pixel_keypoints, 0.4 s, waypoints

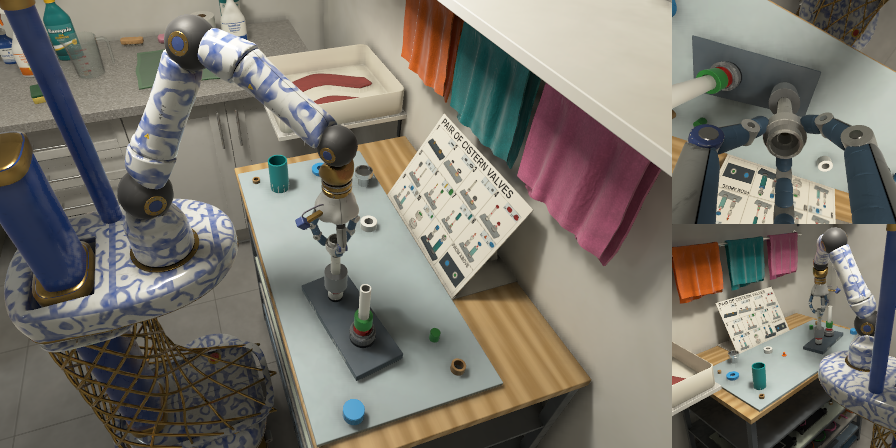R 1 41 1041, -1 72 69, -22 -67 71, 35, tips 0 -25 146, 23 13 146, -22 13 146. Base. Camera 1815, 0 -72 -70

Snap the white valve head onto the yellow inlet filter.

R500471510501542514498522504t500519491i473485484m526487485 B500500500
